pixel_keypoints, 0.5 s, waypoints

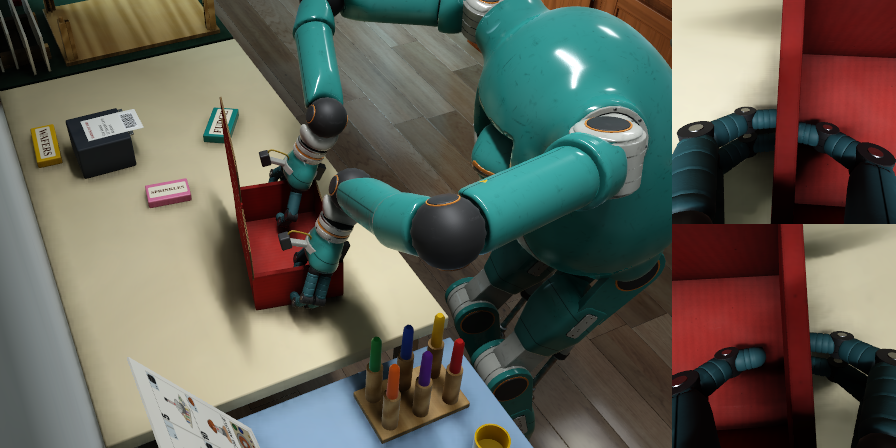R -116 -22 1546, -43 71 56, -21 -68 70, 30, tips 0 -24 129, 12 23 130, -12 22 131. L -67 126 1381, -40 76 51, -23 -62 75, 5, tips 0 13 130, 12 -9 131, -12 -8 130. Base. Camera 1039, 1 -74 -67

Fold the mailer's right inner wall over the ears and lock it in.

R454350469442443470437415476t500495500i500505500m500505500 L488529499459597501462616498t500504500i500496500m500496501 B500500500
